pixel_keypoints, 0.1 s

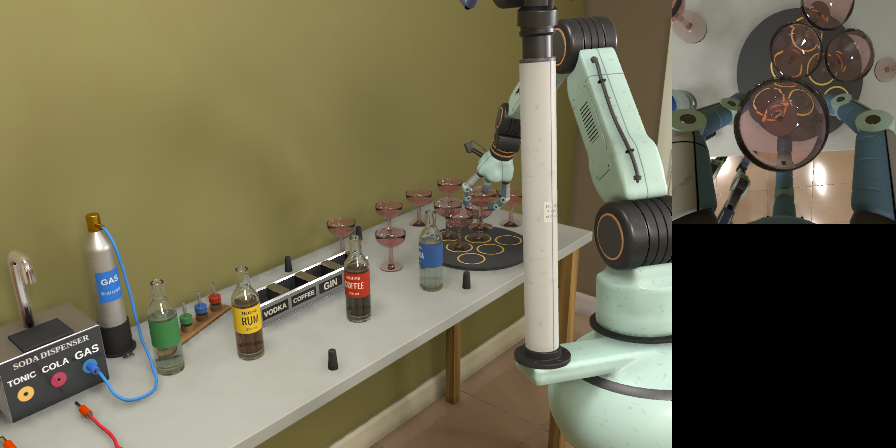R 385 -64 1793, -15 73 67, 96 -7 28, 63, tips 0 -47 147, 38 23 147, -23 14 147. Base. Camera 776, -6 -93 -35

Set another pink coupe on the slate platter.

R669419518644472521667470516t500506500i494493499m504497499
